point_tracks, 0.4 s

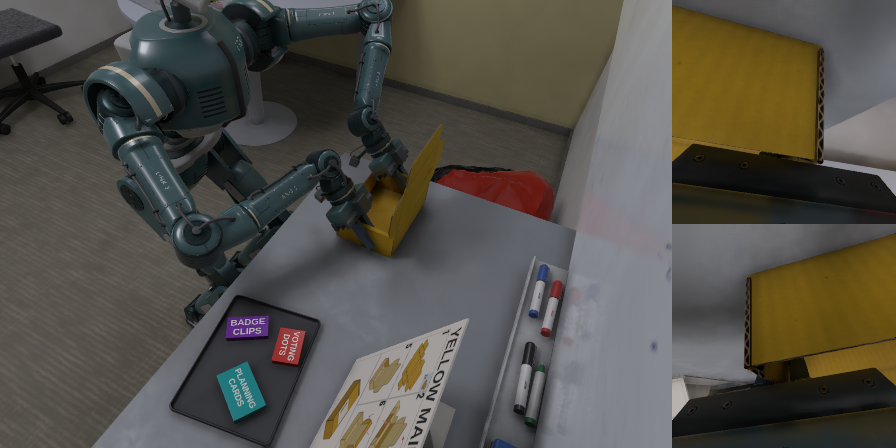R 80 37 1011, 52 78 36, 50 -62 61, 13. L 187 -90 1138, 58 75 32, 49 -63 61, 9. Base. Camera 1531, 3 -69 -72
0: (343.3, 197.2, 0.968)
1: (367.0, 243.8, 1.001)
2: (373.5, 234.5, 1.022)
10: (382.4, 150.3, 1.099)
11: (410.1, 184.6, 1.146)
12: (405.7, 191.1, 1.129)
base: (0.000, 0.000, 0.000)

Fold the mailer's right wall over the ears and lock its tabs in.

0: (340.4, 200.0, 0.983)
1: (367.7, 244.7, 1.008)
2: (372.8, 237.5, 1.024)
10: (381.0, 154.6, 1.109)
11: (409.0, 188.7, 1.152)
12: (406.0, 193.4, 1.140)
